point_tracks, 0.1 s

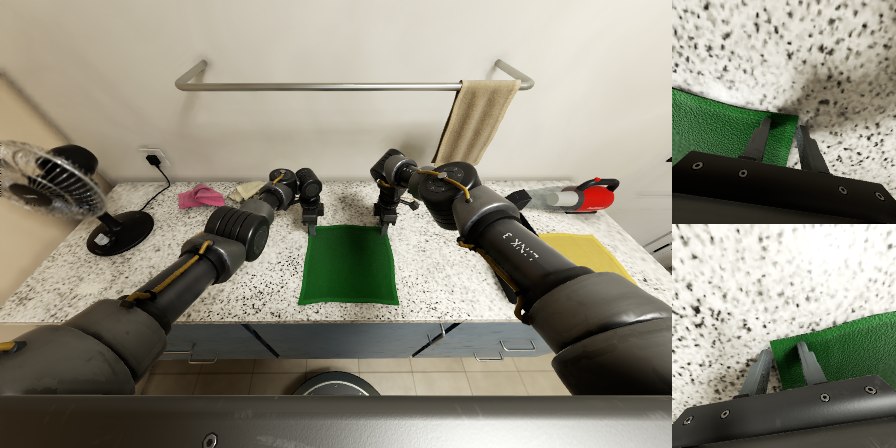R 174 14 842, 0 67 75, 0 75 -67, 37. L -87 14 842, 0 66 75, 0 -75 66, 36. Base. Head 0 50. Camera 921, 0 -64 -77
0: (387.0, 203.4, 0.752)
1: (380.4, 221.1, 0.861)
2: (382.5, 232.7, 0.822)
10: (309.2, 203.3, 0.752)
11: (312.4, 221.1, 0.861)
12: (311.5, 232.5, 0.823)
base: (0.000, 0.000, 0.000)
head: (0.001, 0.873)

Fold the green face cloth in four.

0: (387.1, 204.6, 0.752)
1: (380.5, 223.0, 0.857)
2: (382.4, 233.0, 0.824)
10: (309.1, 204.8, 0.751)
11: (312.3, 223.2, 0.857)
12: (311.5, 233.1, 0.824)
head: (0.003, 0.873)
